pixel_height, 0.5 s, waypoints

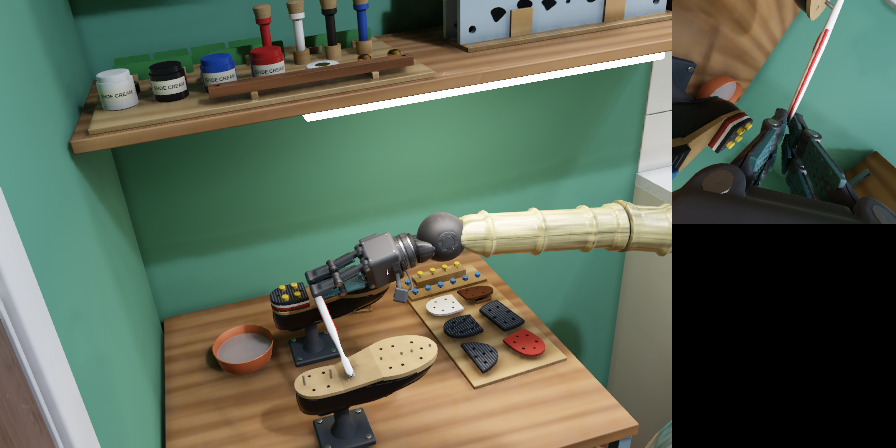R -88 593 907, -96 21 -20, -11 -90 -42, 7. Base. Camera 792, -5 46 88, 100 10 0

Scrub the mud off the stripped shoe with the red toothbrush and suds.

R322291199502500501493 B500500500
